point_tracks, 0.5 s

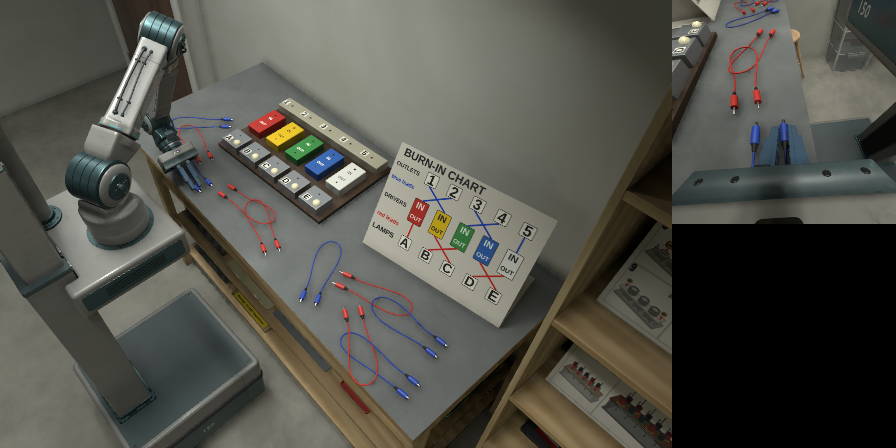R -425 -119 1631, 52 85 4, -76 49 -42, 11. Base. Camera 1164, -1 -66 -75
0: (172.7, 149.5, 1.626)
1: (198.5, 181.3, 1.638)
2: (189.5, 186.0, 1.625)
base: (0.000, 0.000, 0.000)

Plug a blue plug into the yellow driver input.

0: (179.0, 135.8, 1.596)
1: (201.9, 170.7, 1.618)
2: (195.8, 173.7, 1.610)
